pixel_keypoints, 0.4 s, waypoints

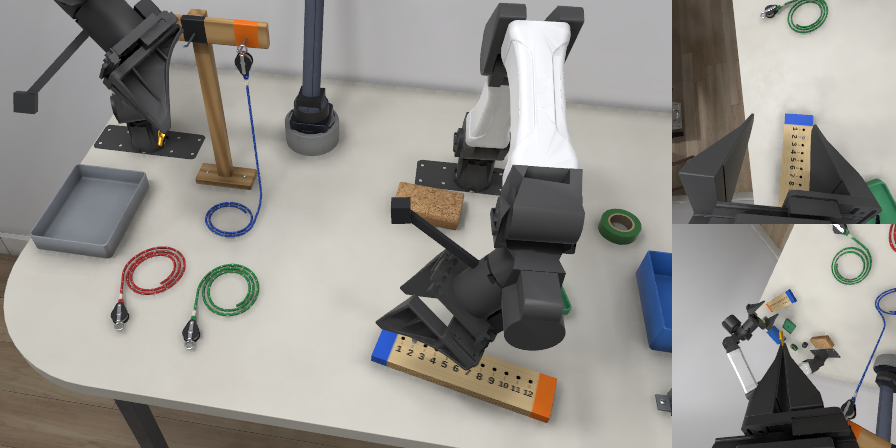R -205 -117 731, 67 69 27, -41 4 91, 1. L 76 98 776, -55 53 64, 46 -45 77, 75. Camera 767, 0 -67 -74

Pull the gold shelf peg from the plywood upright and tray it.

R245231501326347503324351498 L572472486516539466489564492
